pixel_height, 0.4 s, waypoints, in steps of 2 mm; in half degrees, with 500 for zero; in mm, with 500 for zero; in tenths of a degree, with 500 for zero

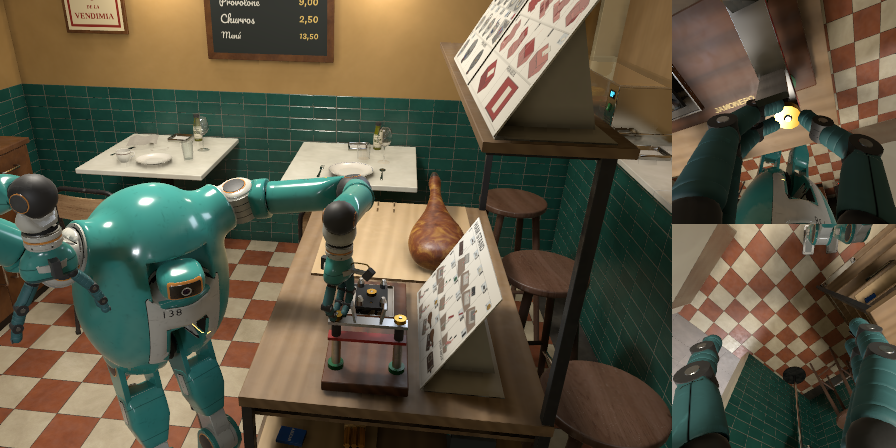R -483 573 817, 0 100 0, 72 0 69, 126, tips 0 -75 146, 12 74 147, -12 74 147. L 14 705 1044, 0 100 1, -48 0 -88, 15, tips 0 23 143, 12 -8 146, -12 -10 147. Base. Camera 1767, 1 42 91, 100 -1 0

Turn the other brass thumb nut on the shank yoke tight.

R060318597500500500500i500500500m500500500 L336312531499501500505t500503500i500497500m500497500 B500500500
